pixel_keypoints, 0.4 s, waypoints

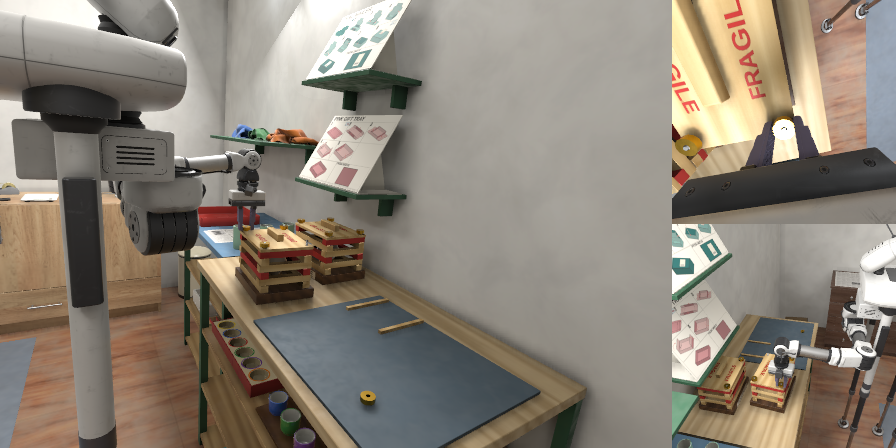R -303 8 1261, -9 97 21, -87 3 -50, 27. Base. Camera 490, 9 -97 -21

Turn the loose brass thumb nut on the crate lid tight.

R411450500415504486405501514 B500500500
